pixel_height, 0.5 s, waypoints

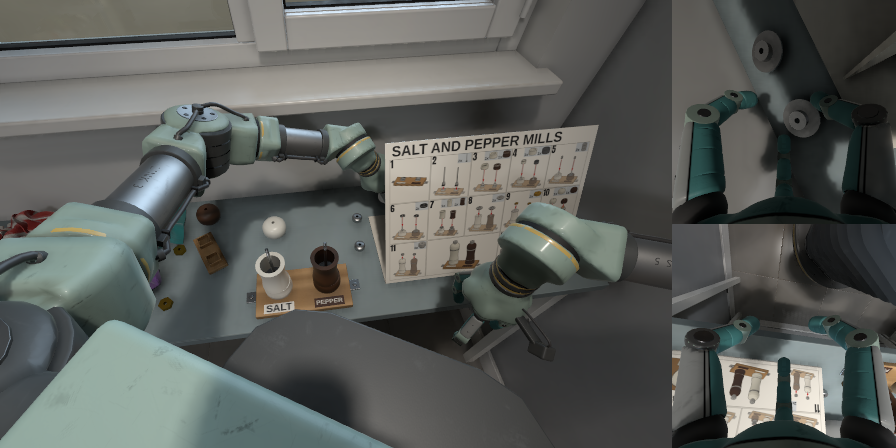R 238 525 195, 0 100 0, -97 0 22, 63, tips 0 -40 147, 34 20 147, -34 20 146. L 147 575 561, 50 81 31, 12 29 -95, 68, tips 0 42 146, 36 -21 146, -36 -21 146. Base. Head 21 52. Camera 612, 0 79 61, 100 0 0

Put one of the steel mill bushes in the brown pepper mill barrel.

R471317088500500500500t500499500i500500500m500500500 L391190027500500500492t500492500i493504500m507504500 B500500500
